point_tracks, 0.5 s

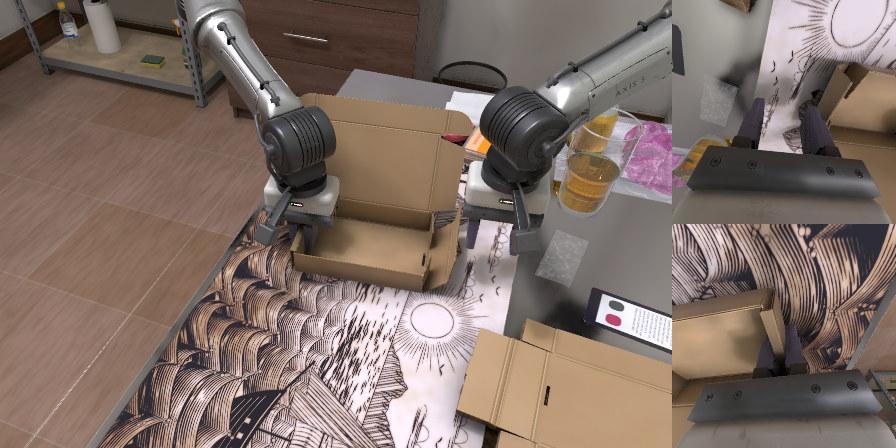R -47 17 825, 0 72 69, -97 -16 17, 8. L 211 17 738, 1 72 70, -97 -15 17, 46. Base. Camera 605, 0 -72 -70
0: (300.0, 171.6, 0.742)
1: (312.9, 236.2, 0.822)
2: (294.7, 233.2, 0.827)
10: (511.9, 164.7, 0.655)
11: (467.6, 231.6, 0.744)
12: (517.7, 239.2, 0.733)
base: (0.000, 0.000, 0.000)

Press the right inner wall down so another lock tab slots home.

0: (300.5, 172.5, 0.742)
1: (312.3, 236.5, 0.824)
2: (295.7, 233.7, 0.828)
10: (508.4, 172.2, 0.663)
11: (464.9, 237.6, 0.752)
12: (514.4, 245.2, 0.741)
